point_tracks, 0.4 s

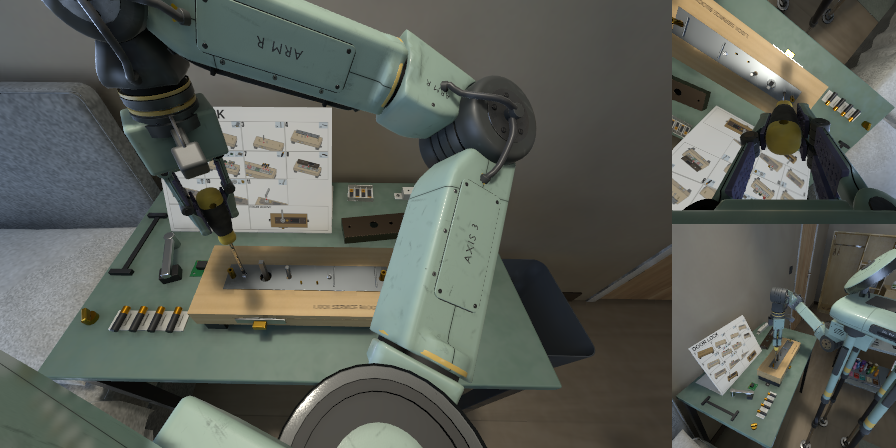R -173 -19 382, 0 67 74, -84 40 -36, 31. Base. Head 22 48. Camera 537, 0 -67 -74
0: (177.3, 132.5, 0.293)
1: (231.6, 203.2, 0.391)
2: (195.8, 216.8, 0.373)
base: (0.000, 0.000, 0.000)
head: (0.383, 0.839)

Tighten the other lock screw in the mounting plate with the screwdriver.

0: (180.1, 138.5, 0.298)
1: (222.7, 210.2, 0.391)
2: (208.6, 216.6, 0.383)
head: (0.380, 0.838)
